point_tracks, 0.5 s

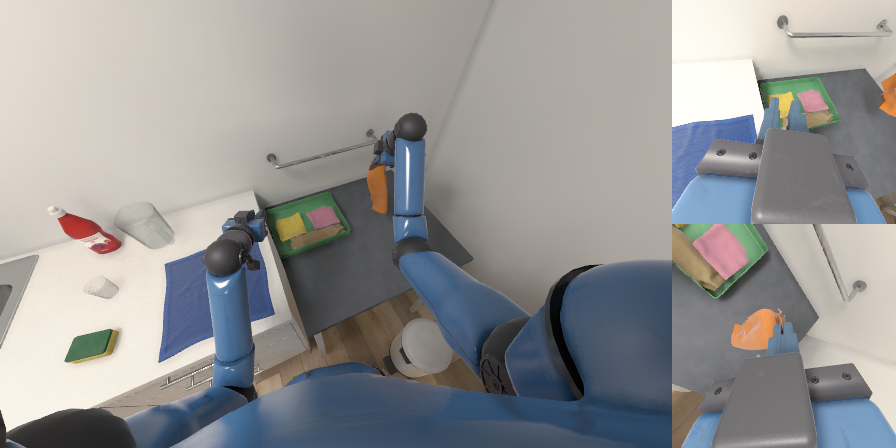R 147 -220 781, -18 8 98, 10 -99 10, 2. L -232 -25 656, -3 -41 91, 100 -3 2, 16. Base. Head -10 52. Camera 1630, 0 -61 -79
0: (391.9, 145.6, 0.663)
1: (377.0, 163.0, 0.780)
2: (377.5, 157.0, 0.782)
10: (241.6, 233.0, 0.547)
11: (261.9, 214.2, 0.657)
12: (249.6, 214.6, 0.656)
base: (0.000, 0.000, 0.000)
head: (-0.176, 0.909)

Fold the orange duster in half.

0: (379.3, 144.0, 0.647)
1: (366.0, 162.7, 0.763)
2: (365.5, 156.1, 0.765)
10: (241.6, 233.0, 0.547)
11: (261.9, 214.2, 0.657)
12: (249.6, 214.5, 0.656)
